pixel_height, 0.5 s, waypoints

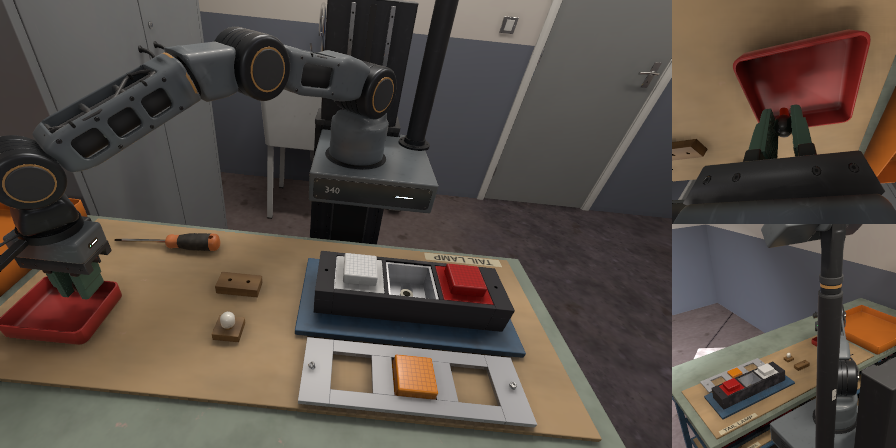R -352 402 360, 0 100 1, -100 0 7, 19. Base. Camera 461, 5 58 81, 100 -8 0

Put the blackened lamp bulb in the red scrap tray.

R082291043500500500481 B500500500
